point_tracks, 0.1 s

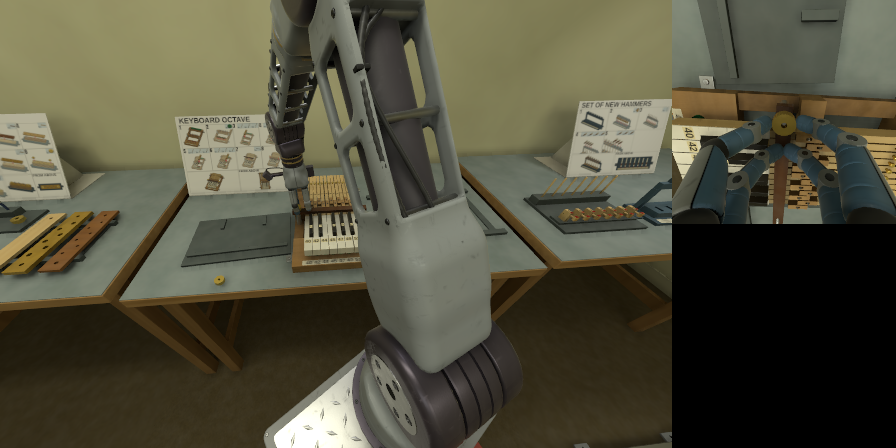R -108 -59 721, 7 73 68, -17 -66 73, 25, tips 19 -20 147, 18 21 147, -18 6 147, -18 -8 147. Base. Head -35 43. Camera 542, 0 -74 -68
0: (294.3, 171.7, 0.639)
1: (301.9, 209.0, 0.704)
2: (301.1, 200.6, 0.737)
3: (0.019, -0.020, 0.147)
4: (0.018, 0.021, 0.147)
5: (-0.018, 0.006, 0.147)
6: (-0.018, -0.008, 0.147)
base: (0.000, 0.000, 0.000)
head: (-0.614, 0.742)

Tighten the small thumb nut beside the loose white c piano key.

0: (294.3, 171.7, 0.639)
1: (301.8, 207.2, 0.711)
2: (301.3, 202.4, 0.730)
3: (0.018, 0.001, 0.138)
4: (0.018, -0.009, 0.133)
5: (-0.018, -0.022, 0.129)
6: (-0.018, 0.019, 0.130)
